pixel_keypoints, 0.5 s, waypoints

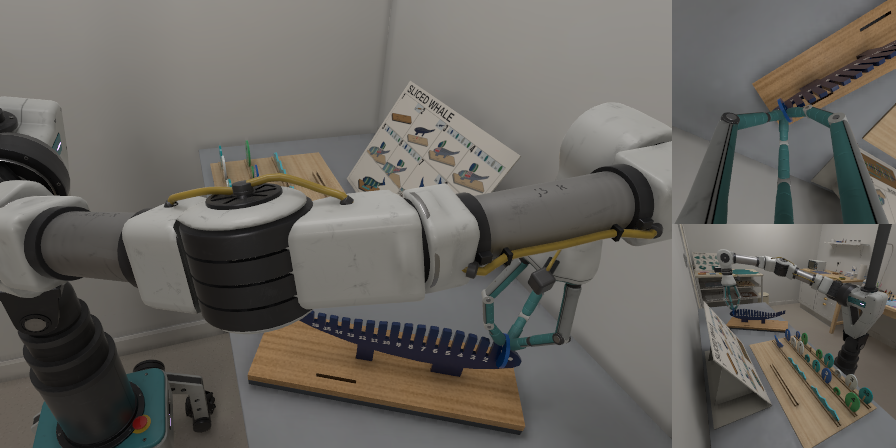R 242 160 582, -11 79 60, -35 -59 73, 1, tips 0 -5 198, 9 5 199, -4 2 200. Base. Camera 1429, 5 -81 -59

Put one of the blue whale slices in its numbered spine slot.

R709570490680675489668654495t500497500i501501500m499501500
